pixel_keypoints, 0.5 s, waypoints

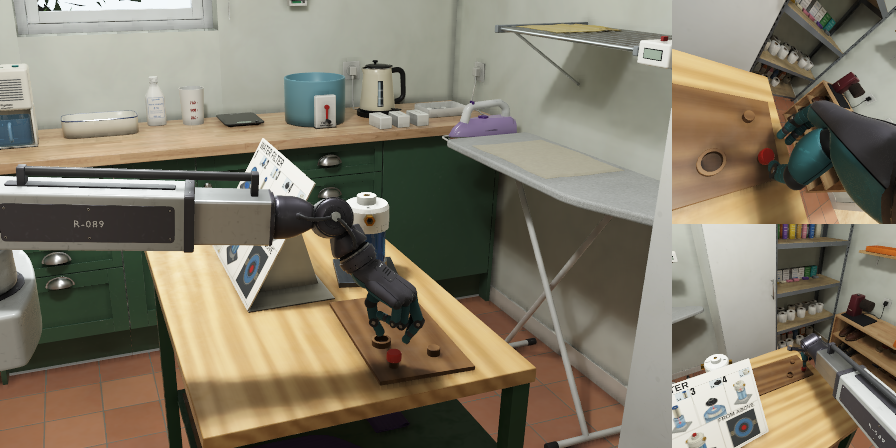R 101 187 1266, 0 94 35, 93 12 -35, 34, tips 15 23 122, 24 72 122, 6 73 122, -9 31 78, -18 32 70. Base. Camera 690, 0 -94 -34

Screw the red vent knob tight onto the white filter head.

R559588509545677508570685509t500505500i500497500m500496500r500500499l501501501 B500500500
